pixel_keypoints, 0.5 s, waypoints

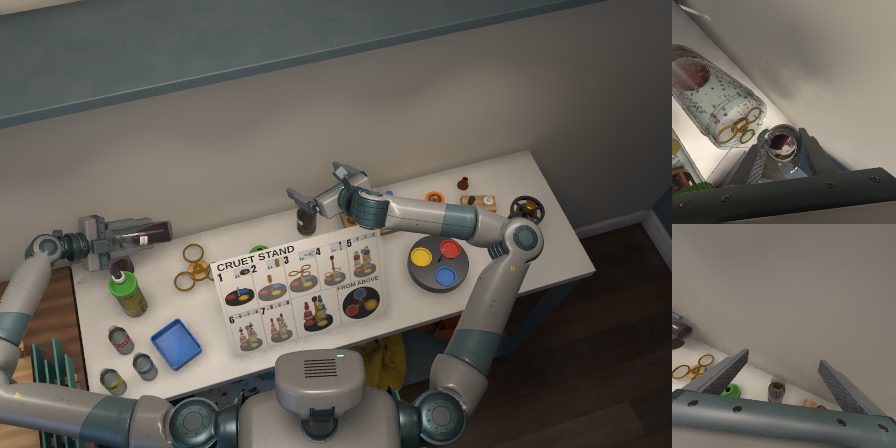R -53 -109 1649, -50 -31 81, 81 -49 32, 128. L -484 24 1701, 72 -16 67, 0 -97 -23, 55. Base. Camera 1678, 4 -49 -87

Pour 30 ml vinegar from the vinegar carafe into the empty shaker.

R502454500 L267525500310494500312531499
